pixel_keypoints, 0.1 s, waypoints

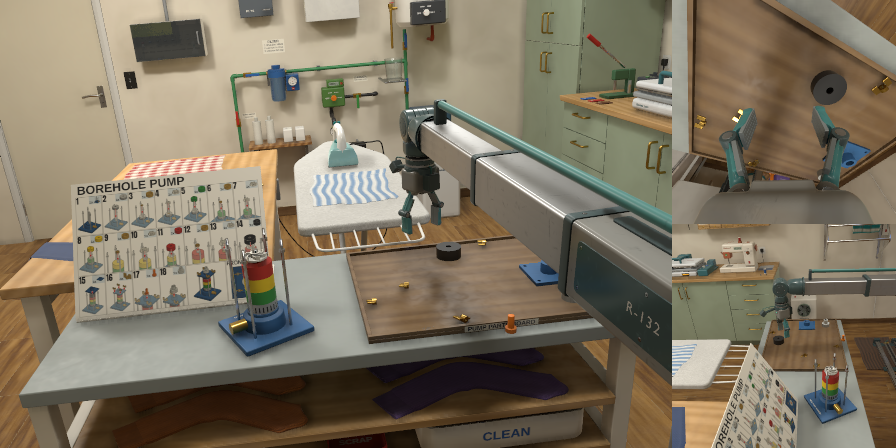R 194 2 1309, 8 94 34, 85 -24 47, 71. Camera 581, -8 -93 -35

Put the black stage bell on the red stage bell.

R597428520582509520612495519
